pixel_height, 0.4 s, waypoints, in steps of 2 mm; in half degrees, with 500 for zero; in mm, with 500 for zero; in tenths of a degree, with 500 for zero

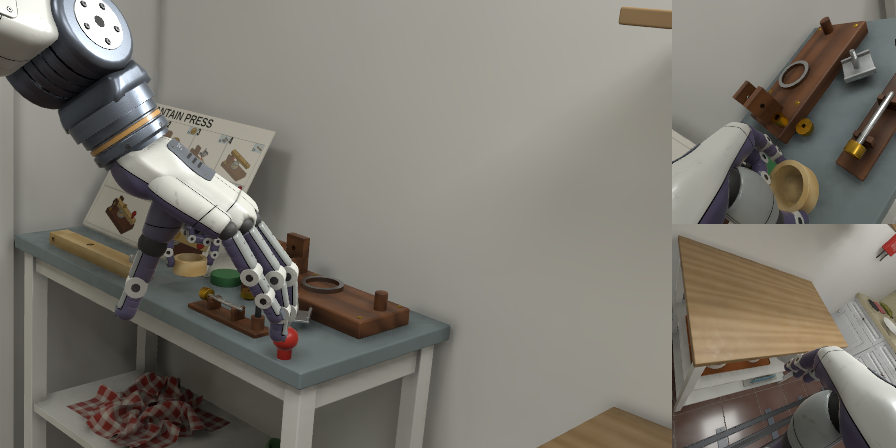R -82 248 680, 0 100 0, 100 0 1, 96, tips 15 -12 123, 21 106 124, 4 106 125, -13 107 122, -28 104 102. L -209 465 1532, 1 100 0, -92 1 -39, 35, tips 15 -11 125, 15 -78 126, 6 -43 67, -10 -40 59, -21 -39 54. Base. Camera 1409, 2 24 97, 100 -8 0

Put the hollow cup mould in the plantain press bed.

R204310580 L247258480500498501485t501484499i502515498m500499497r500499497l500499498 B500500500
